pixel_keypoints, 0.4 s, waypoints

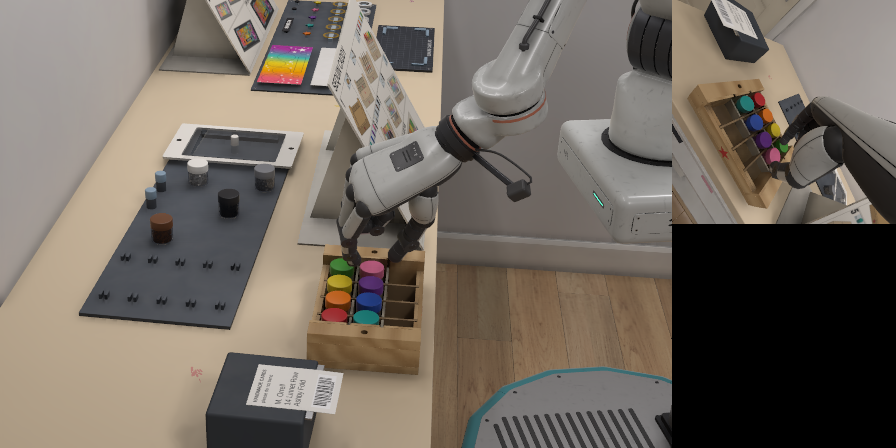R 55 39 1535, -16 67 72, -95 8 -29, 21, tips 22 37 177, 22 97 178, 9 62 105, -14 57 94, -30 55 84. Base. Camera 859, 2 -87 -49

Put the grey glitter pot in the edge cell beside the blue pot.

R441361525460461517430477513t500498500i500501500m500499500r500500500l500500500 B500500500
